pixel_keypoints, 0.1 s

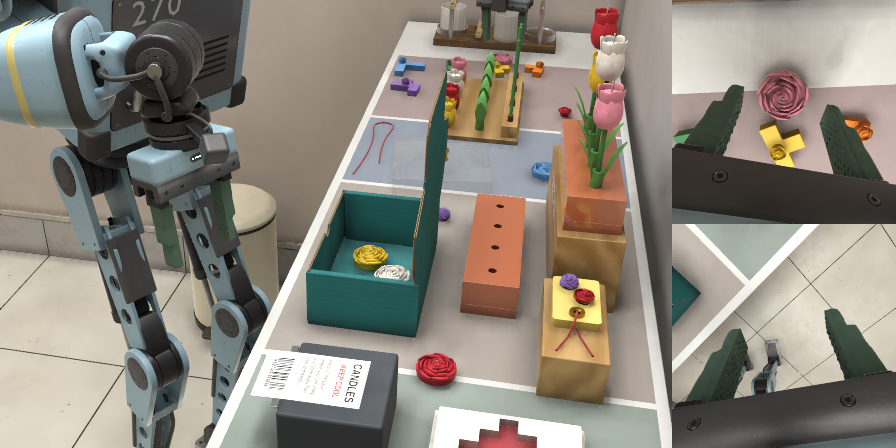R -151 20 992, 10 90 42, -68 38 -63, 66. L 363 -404 1928, 7 79 60, 89 22 -40, 65. Base. Camera 1547, 0 -86 -51

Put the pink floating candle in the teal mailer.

R345375500 L666158506683240506646232506 B500500500
